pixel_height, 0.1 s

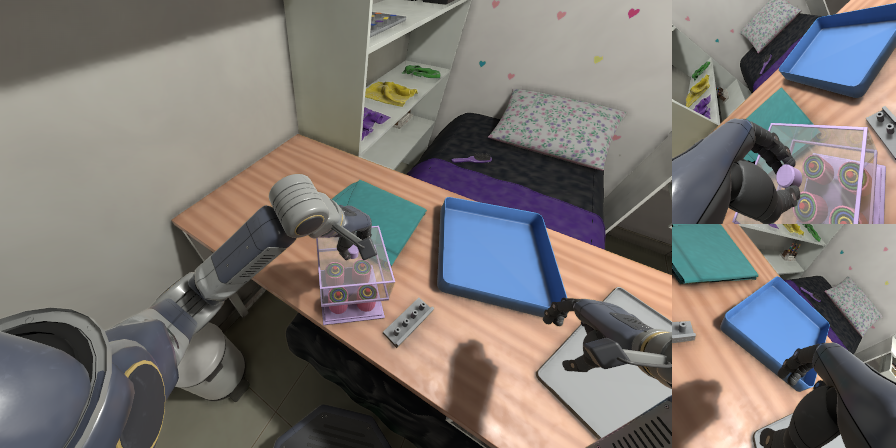R 391 475 147, 0 100 -1, 20 1 98, 60, tips 15 9 124, 24 84 125, 6 84 125, -10 40 66, -21 39 60. L 35 464 332, 0 100 -1, -66 0 -75, 18, tips 15 -30 124, 23 -63 126, 6 -62 125, -10 -43 56, -22 -42 51. Base. Head 12 49. Camera 665, 0 75 66, 100 0 0

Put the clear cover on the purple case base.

R561340190500500500499i500500500m500500500r500500500l500500500 L352249201500500500485t502478492i498513496m500511495r500500500l500500500 B500500500
